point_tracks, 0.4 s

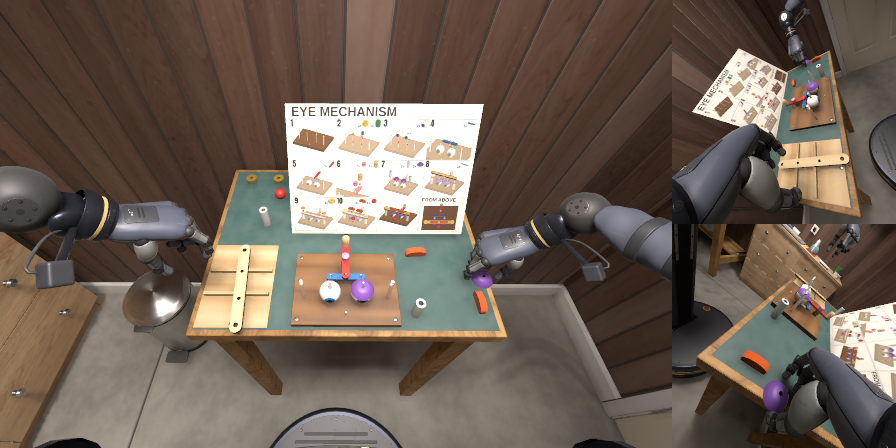R 327 114 666, 0 62 79, -100 0 0, 33, tips 15 13 125, 15 80 125, 6 43 74, -10 41 65, -21 39 59. L -251 62 507, 0 61 79, -87 39 -31, 32, tips 15 -14 125, 15 -79 126, 6 -43 74, -10 -40 66, -22 -39 59. Base. Head 0 52. Camera 1471, 0 -61 -79
0: (506.9, 244.0, 0.572)
1: (494.7, 274.3, 0.666)
2: (470.6, 274.4, 0.666)
3: (0.015, 0.013, 0.125)
4: (0.015, 0.080, 0.125)
5: (0.006, 0.043, 0.074)
6: (-0.010, 0.041, 0.065)
7: (-0.021, 0.039, 0.059)
10: (151.9, 214.6, 0.412)
11: (170.1, 266.6, 0.499)
12: (201.7, 253.1, 0.515)
13: (0.015, -0.014, 0.125)
14: (0.015, -0.079, 0.126)
15: (0.006, -0.043, 0.074)
16: (-0.010, -0.040, 0.066)
17: (-0.022, -0.039, 0.059)
base: (0.000, 0.000, 0.000)
head: (0.001, 0.909)

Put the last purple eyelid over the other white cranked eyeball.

0: (514.6, 245.4, 0.575)
1: (494.7, 275.9, 0.672)
2: (472.1, 274.7, 0.667)
4: (0.015, 0.081, 0.125)
5: (0.006, 0.043, 0.073)
6: (-0.010, 0.041, 0.066)
7: (-0.021, 0.040, 0.059)
10: (151.8, 214.6, 0.412)
11: (169.8, 266.7, 0.499)
12: (201.8, 253.1, 0.515)
16: (-0.010, -0.041, 0.066)
17: (-0.021, -0.039, 0.059)
head: (0.000, 0.907)
